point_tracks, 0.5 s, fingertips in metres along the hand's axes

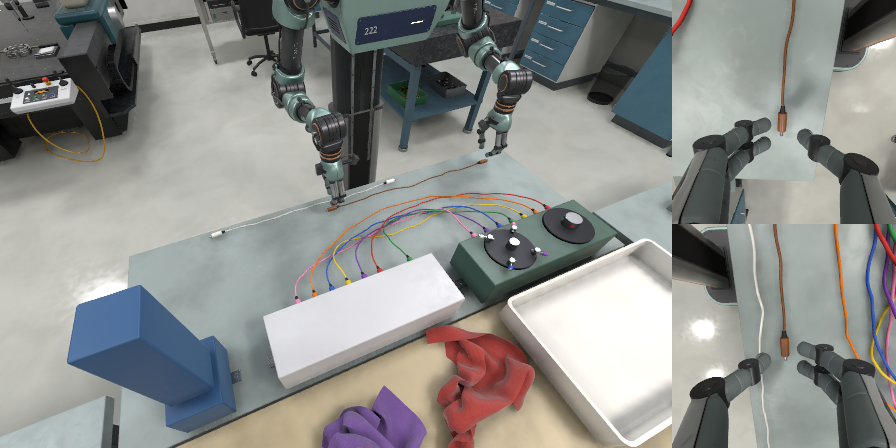R -10 -89 940, 3 65 76, 40 69 -60, 28, tips 0 -23 145, 12 22 147, -12 22 147. L 534 -267 1069, 3 65 76, -37 -70 61, 28, tips 0 23 145, 12 -22 146, -12 -22 146. Base. Camera 1571, -3 -65 -76
0: (330.2, 163.7, 0.848)
1: (328.9, 189.6, 0.954)
2: (335.0, 199.4, 0.925)
3 thumb: (0.000, -0.023, 0.145)
4 index: (0.012, 0.022, 0.147)
5 middle: (-0.012, 0.022, 0.147)
10: (498.7, 116.8, 0.978)
11: (481.1, 144.1, 1.084)
12: (490.3, 151.5, 1.055)
13 thumb: (0.000, 0.023, 0.145)
14 index: (0.012, -0.022, 0.146)
15 middle: (-0.012, -0.022, 0.146)
base: (0.000, 0.000, 0.000)

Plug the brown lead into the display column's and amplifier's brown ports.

0: (331.0, 177.0, 0.883)
1: (329.6, 200.6, 0.989)
2: (335.5, 210.3, 0.960)
4 index: (0.012, 0.023, 0.147)
10: (493.3, 129.7, 1.012)
11: (476.8, 155.0, 1.118)
12: (485.5, 162.5, 1.089)
14 index: (0.012, -0.023, 0.146)
15 middle: (-0.012, -0.021, 0.146)
